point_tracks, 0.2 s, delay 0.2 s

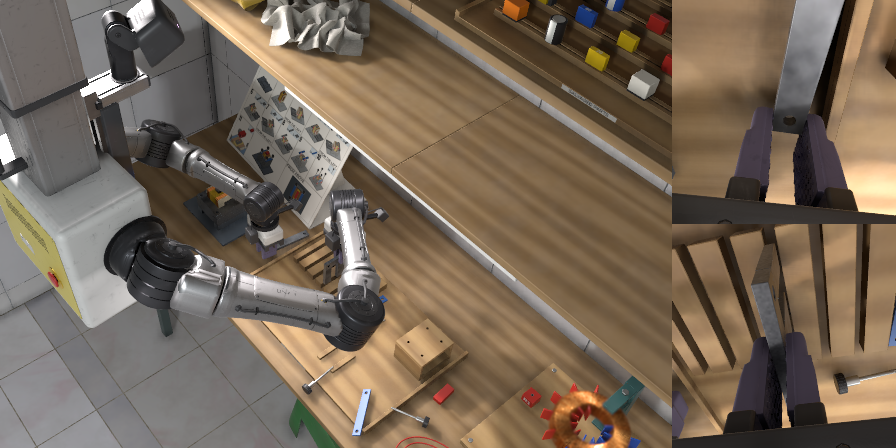R 18 73 1875, -4 66 75, 63 60 -49, 8. L -176 63 1964, -3 67 74, 52 64 -56, 18. Base. Camera 1544, 3 -67 -74
0: (344.7, 220.2, 1.785)
1: (338.7, 249.6, 1.882)
2: (346.0, 256.7, 1.868)
10: (263.7, 215.8, 1.875)
11: (269.0, 253.0, 1.954)
12: (261.8, 242.9, 1.975)
base: (0.000, 0.000, 0.000)

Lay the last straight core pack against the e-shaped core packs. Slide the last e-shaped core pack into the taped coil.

0: (339.1, 217.5, 1.772)
1: (326.4, 239.1, 1.877)
2: (331.4, 245.3, 1.871)
10: (241.9, 188.5, 1.857)
11: (246.6, 224.6, 1.940)
12: (242.7, 219.6, 1.951)
